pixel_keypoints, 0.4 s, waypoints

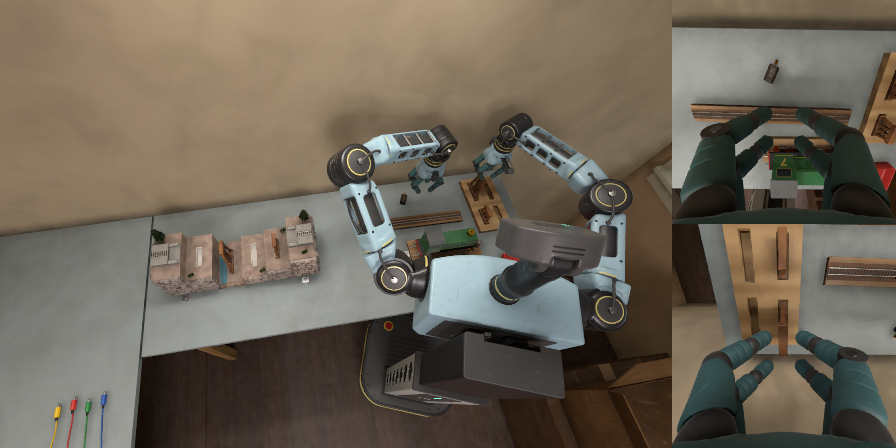R 526 -183 1196, -1 45 89, -98 16 -9, 24, tips 19 -20 131, 19 20 131, -19 20 131, -19 -20 131. L 292 -130 1144, 0 45 89, 99 -15 8, 24, tips 19 20 131, 19 -20 131, -19 -20 131, -19 20 131. Base. Camera 1986, 0 -45 -89

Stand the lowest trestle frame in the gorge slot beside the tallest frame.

R658396522651427520638429520t500500500i500500500m500500500r500500500 L594408500593439500578442500t500500500i500500500m500499500r500500500 B500500500
